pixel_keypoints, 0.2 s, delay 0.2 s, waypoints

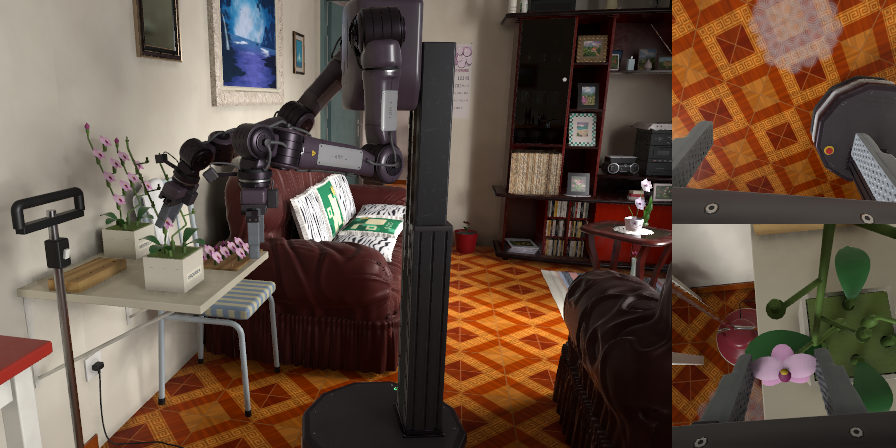R -461 -10 1440, -48 82 32, 23 -24 94, 47. L -161 41 1084, 0 97 23, -6 -23 97, 110. Base. Camera 542, 0 -97 -23

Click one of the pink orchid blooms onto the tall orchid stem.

R347436502325496504336488498 L418442500422516500417542500 B499500500
